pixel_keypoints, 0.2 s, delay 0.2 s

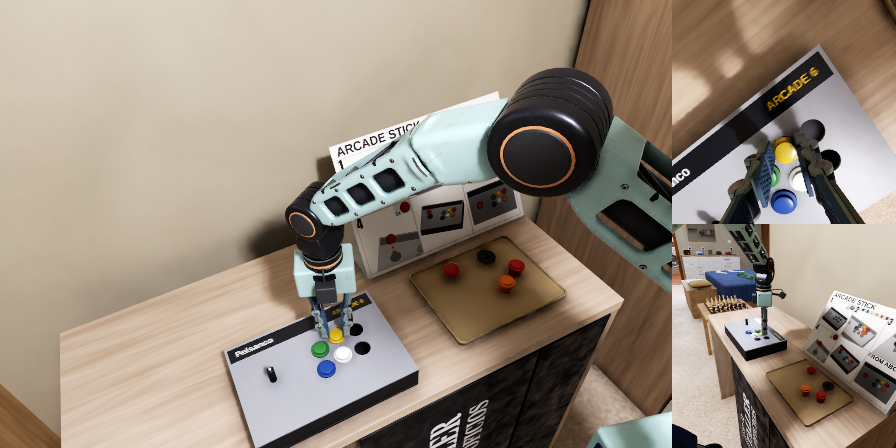R -2 187 891, 10 74 67, 99 -10 -4, 26. Base. Camera 817, -10 -73 -67

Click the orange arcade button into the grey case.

R491582495482649495514644495
